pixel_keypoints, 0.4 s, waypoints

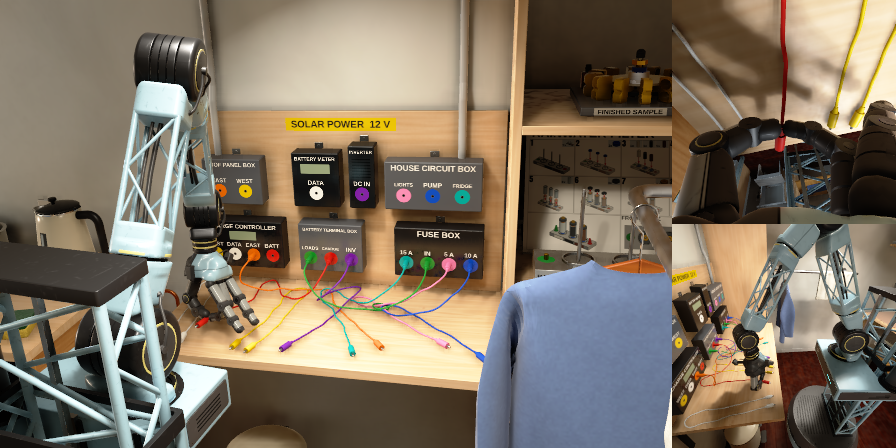R -314 238 1657, 3 98 20, 86 7 -51, 0, tips 0 -15 157, 30 114 166, 0 8 160, -30 116 164. Base. Camera 836, -5 -93 -35

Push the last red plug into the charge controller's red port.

R371568499370636500379638498t500503499i500505496m500495497r500502498 B500500500
